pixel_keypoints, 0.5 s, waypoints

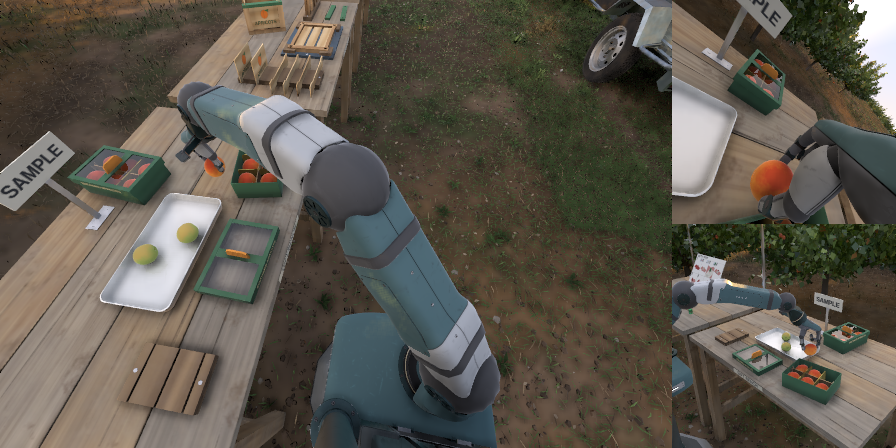R -334 -166 671, 6 47 88, -81 -49 32, 30, tips 15 13 124, 15 74 125, 6 44 65. Base. Camera 594, 0 -54 -84

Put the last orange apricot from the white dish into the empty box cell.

R386309604411368594403360587t500507499i501493499m500500500 B500500500
